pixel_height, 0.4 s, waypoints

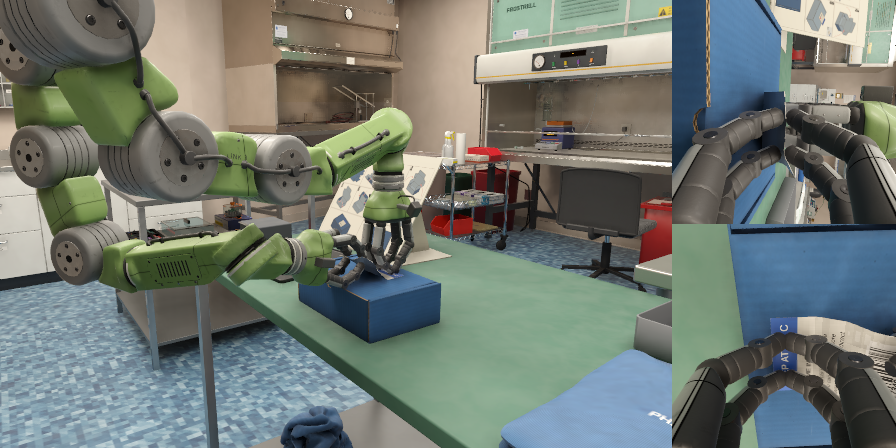R 96 292 961, 0 100 0, -85 0 -53, 0, tips 19 -4 145, 18 6 145, -18 6 145, -18 -4 145. L 26 265 915, 65 24 72, 19 -97 15, 1, tips 18 9 146, 18 -8 146, -18 -10 146, -18 8 146. Base. Camera 383, 0 21 98, 100 1 0

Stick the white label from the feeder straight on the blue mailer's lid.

R387266087500500501500t500512494i500481490m500481491r500519490 L340257121505499492518t500507500i500489500m500491500r500508500 B500500500
